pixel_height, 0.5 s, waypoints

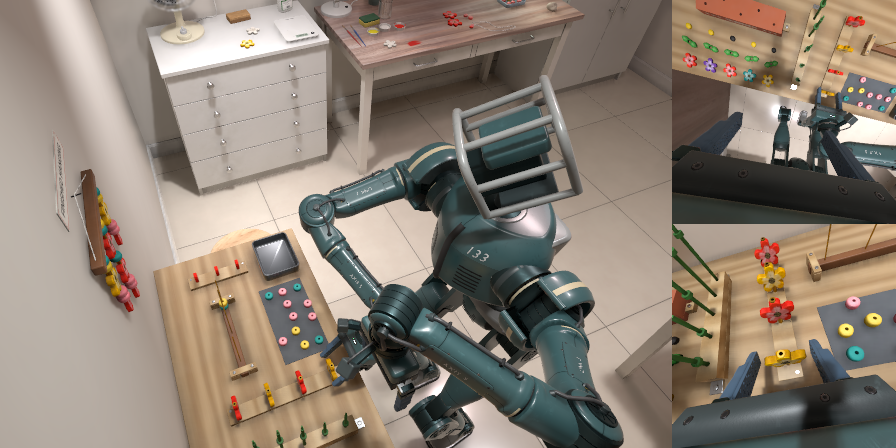R -6 1108 488, -65 71 -28, -39 1 92, 68. L 86 797 341, 0 100 0, -41 0 91, 110. Base. Camera 1165, 0 76 65, 100 0 0

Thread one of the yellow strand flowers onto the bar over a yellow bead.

R331368048500500501477 L383372369500500500500 B500500500
